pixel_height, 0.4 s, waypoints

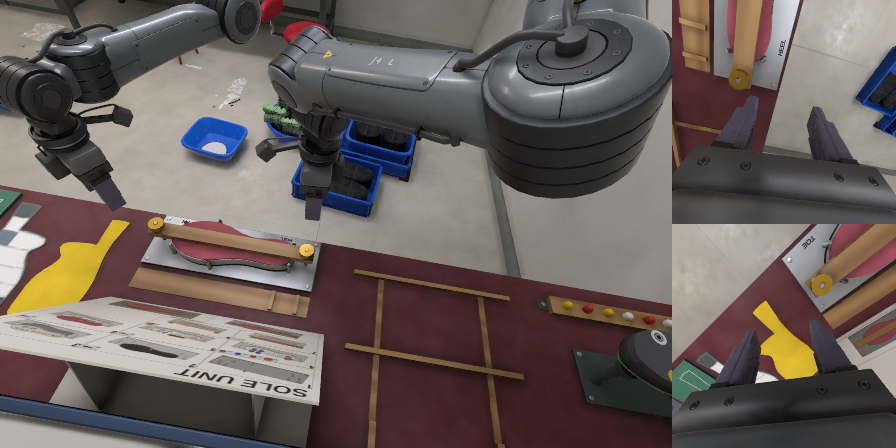R -378 501 400, 0 100 0, 79 0 -61, 60. L 10 502 415, 0 100 1, 6 -1 100, 60. Base. Camera 646, 8 81 58, 99 -10 0

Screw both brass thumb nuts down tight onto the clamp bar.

done
